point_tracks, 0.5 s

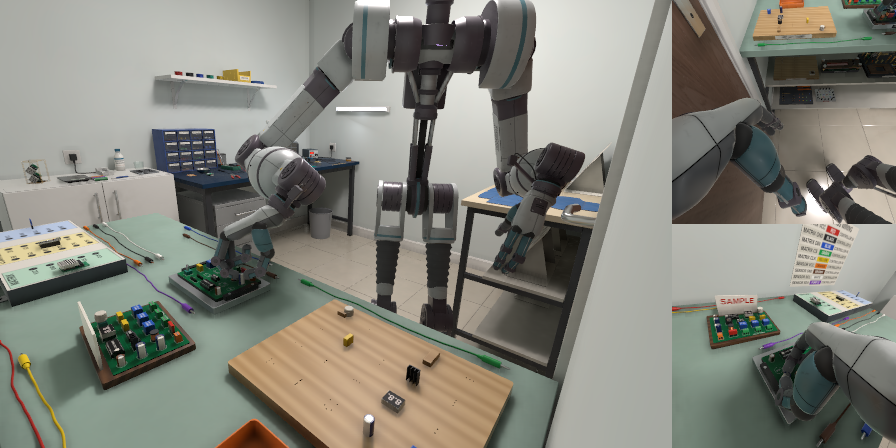R -202 120 722, -5 100 -4, -100 -5 0, 0, tips 24 44 133, 27 72 135, 8 55 78. L 441 63 900, -24 70 67, 34 -59 74, 119, tips 21 14 152, 30 -130 154, 6 -130 154. Base. Camera 376, 2 -95 -31
0: (244.0, 223.2, 0.727)
1: (245.4, 279.2, 0.722)
2: (236.0, 278.7, 0.722)
3: (0.024, 0.044, 0.133)
4: (0.027, 0.072, 0.135)
5: (0.008, 0.055, 0.078)
10: (527.9, 214.2, 0.820)
11: (499.3, 230.8, 0.951)
12: (500.5, 264.0, 0.849)
13: (0.021, 0.014, 0.152)
14: (0.030, -0.130, 0.154)
15: (0.006, -0.130, 0.154)
base: (0.000, 0.000, 0.000)

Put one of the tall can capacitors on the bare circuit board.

0: (243.8, 223.2, 0.734)
1: (245.3, 278.6, 0.729)
2: (236.1, 278.2, 0.729)
3: (0.025, 0.054, 0.129)
4: (0.029, 0.063, 0.130)
10: (527.8, 214.4, 0.820)
11: (499.1, 230.9, 0.952)
12: (500.4, 264.1, 0.849)
13: (0.021, 0.013, 0.152)
